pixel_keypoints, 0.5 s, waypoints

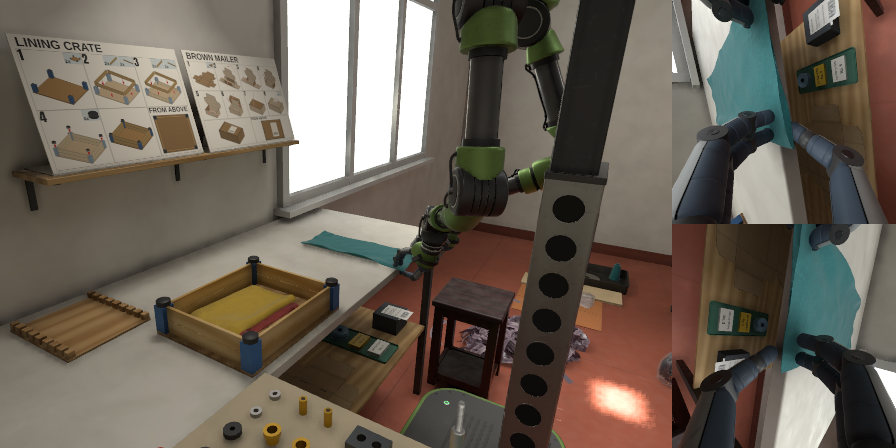R 280 108 1482, -77 55 31, -61 -78 -14, 19, tips 0 -16 145, 12 22 146, -12 19 147. L 210 143 1371, -47 41 78, 36 90 -25, 12, tips 0 11 144, 12 -19 146, -12 -18 146. Base. Camera 553, 2 -95 -31

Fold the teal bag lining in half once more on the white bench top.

R608514499581547498576538499t500507500i500500500m500491500 L588541500565566502562557499t500493502i500508501m500509501 B500500500
